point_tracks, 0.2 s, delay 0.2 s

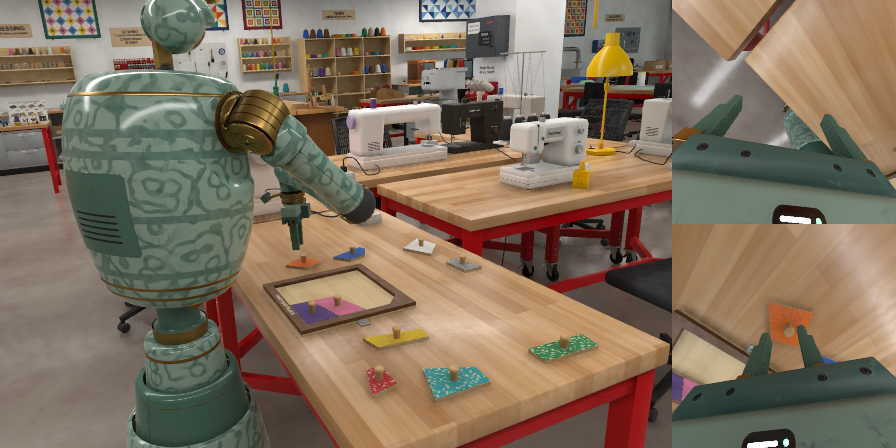R -109 55 1474, 8 95 29, 15 -30 94, 36. L -420 -79 1739, 5 95 30, 86 11 -50, 110. Base. Camera 547, -5 -95 -29
0: (292.2, 201.5, 1.439)
1: (294.5, 245.5, 1.447)
2: (298.9, 238.9, 1.500)
10: (205.7, 164.4, 1.703)
11: (224.8, 201.3, 1.706)
12: (196.0, 197.9, 1.771)
base: (0.000, 0.000, 0.000)

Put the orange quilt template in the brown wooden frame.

0: (299.1, 202.9, 1.440)
1: (299.9, 247.0, 1.448)
2: (304.8, 240.4, 1.501)
10: (205.5, 164.5, 1.703)
11: (224.5, 201.5, 1.707)
12: (195.8, 198.0, 1.771)
